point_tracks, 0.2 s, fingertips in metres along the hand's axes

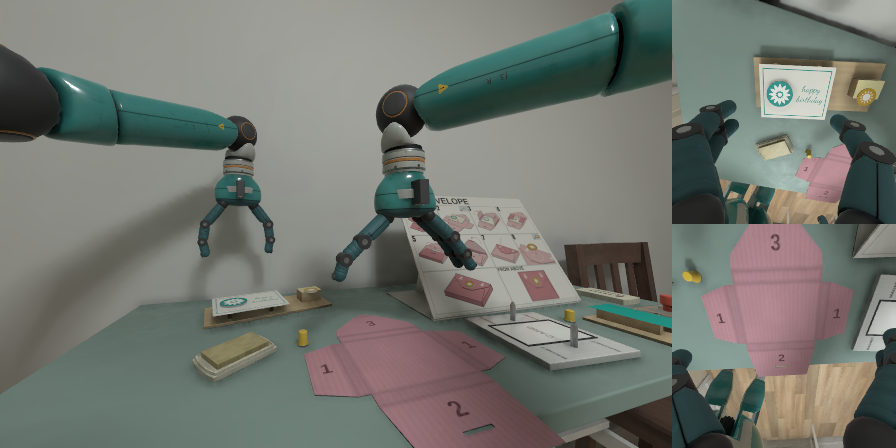R 102 76 339, 4 100 0, 96 -4 29, 126, tips 0 -101 126, 12 102 129, -12 102 129. L -203 48 492, 0 100 0, 89 0 46, 105, tips 0 62 146, 12 -60 147, -12 -60 147. Base. Head 9 0. Camera 190, 0 -100 0
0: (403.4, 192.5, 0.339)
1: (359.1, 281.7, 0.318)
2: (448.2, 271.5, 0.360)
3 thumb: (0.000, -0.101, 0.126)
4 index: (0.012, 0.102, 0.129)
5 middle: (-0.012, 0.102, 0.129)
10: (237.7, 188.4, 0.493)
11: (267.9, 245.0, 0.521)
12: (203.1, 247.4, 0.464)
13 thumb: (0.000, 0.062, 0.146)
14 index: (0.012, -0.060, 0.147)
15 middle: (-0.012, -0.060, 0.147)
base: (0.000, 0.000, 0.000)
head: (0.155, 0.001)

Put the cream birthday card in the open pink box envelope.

0: (403.5, 199.5, 0.339)
1: (359.1, 289.1, 0.318)
2: (448.1, 278.0, 0.360)
3 thumb: (0.000, -0.102, 0.125)
4 index: (0.012, 0.102, 0.128)
5 middle: (-0.012, 0.102, 0.128)
10: (236.3, 193.1, 0.491)
11: (263.0, 249.8, 0.516)
12: (206.0, 252.4, 0.465)
13 thumb: (0.000, 0.056, 0.146)
14 index: (0.012, -0.049, 0.147)
15 middle: (-0.012, -0.049, 0.147)
head: (0.153, 0.002)
